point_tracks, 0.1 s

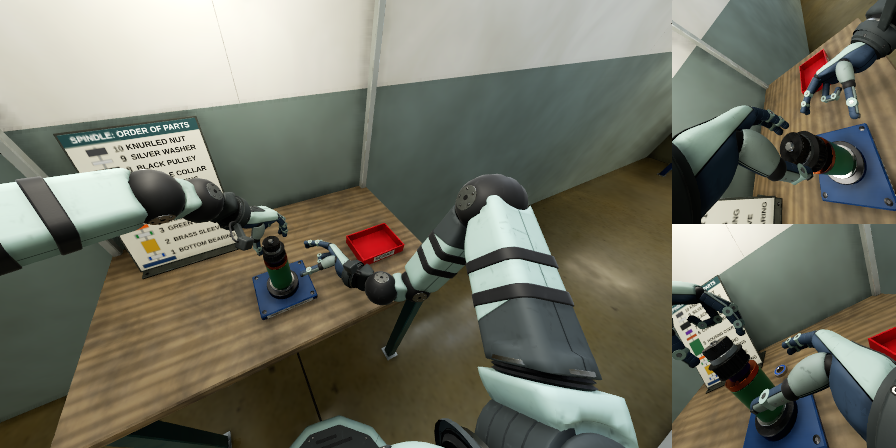R -75 87 572, -98 13 15, 2 -68 73, 80, tips 13 -7 104, 20 86 105, 5 86 105, -8 34 55. L -152 40 529, 0 73 69, -55 57 -61, 60, tips 13 -3 105, 20 -75 106, 5 -76 105, -8 -34 55. Base. Camera 604, 0 -73 -69
0: (352.0, 251.6, 0.554)
1: (303.1, 273.6, 0.536)
2: (307.6, 242.4, 0.609)
3: (0.013, -0.007, 0.104)
4: (0.020, 0.086, 0.105)
5: (0.005, 0.086, 0.105)
6: (-0.008, 0.034, 0.055)
10: (258.4, 199.3, 0.447)
11: (257.5, 251.0, 0.505)
12: (282.3, 229.9, 0.553)
13: (0.013, -0.003, 0.105)
14: (0.020, -0.075, 0.106)
15: (0.005, -0.076, 0.105)
16: (-0.008, -0.034, 0.055)
base: (0.000, 0.000, 0.000)

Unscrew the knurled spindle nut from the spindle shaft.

0: (352.0, 251.6, 0.554)
1: (303.1, 273.5, 0.536)
2: (307.6, 242.5, 0.609)
6: (-0.008, 0.034, 0.056)
10: (255.0, 202.0, 0.442)
11: (254.6, 253.9, 0.500)
12: (279.7, 232.4, 0.548)
14: (0.020, -0.076, 0.106)
15: (0.005, -0.075, 0.105)
